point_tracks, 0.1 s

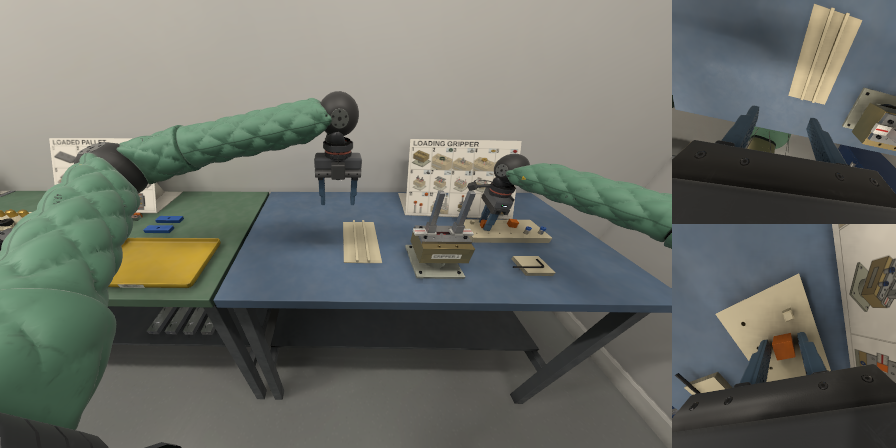R 541 -1 812, 0 82 58, 19 -57 80, 38. L 5 -65 603, 0 81 58, 100 0 0, 68. Base. Camera 511, 0 -81 -58
0: (498.2, 193.0, 0.742)
1: (487.1, 227.3, 0.788)
2: (481.7, 218.2, 0.835)
10: (337.1, 154.5, 0.533)
11: (353.1, 198.7, 0.603)
12: (320.5, 198.8, 0.603)
base: (0.000, 0.000, 0.000)

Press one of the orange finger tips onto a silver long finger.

0: (497.9, 193.0, 0.742)
1: (485.3, 224.2, 0.804)
2: (483.4, 221.0, 0.820)
10: (337.1, 154.5, 0.533)
11: (353.2, 198.7, 0.603)
12: (320.5, 198.8, 0.603)
